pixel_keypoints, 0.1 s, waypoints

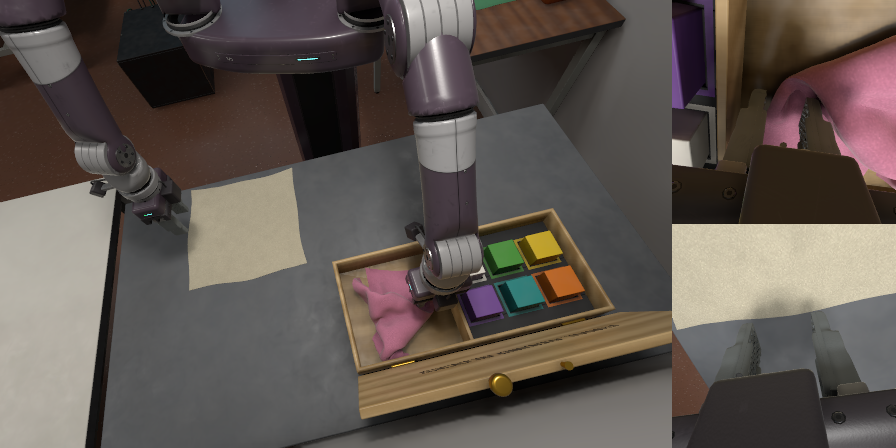R -342 -10 732, 11 45 89, 19 87 -46, 44. L 182 141 651, 11 46 88, -97 23 0, 30. Base. Camera 1475, -10 -46 -88

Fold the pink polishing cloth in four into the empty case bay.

R311447500 L607559409583599425609589424 B500500500
